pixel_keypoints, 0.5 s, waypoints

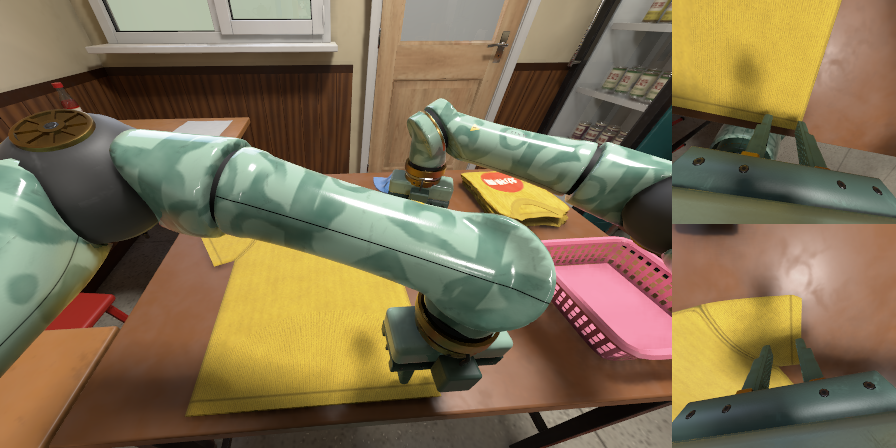R 159 8 538, 0 77 64, 95 20 -24, 33. L 109 189 320, 0 76 65, 100 -4 5, 33. Base. Head -6 40. Camera 392, 0 -77 -64

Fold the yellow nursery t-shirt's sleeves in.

R581447530 L605665558 E500500
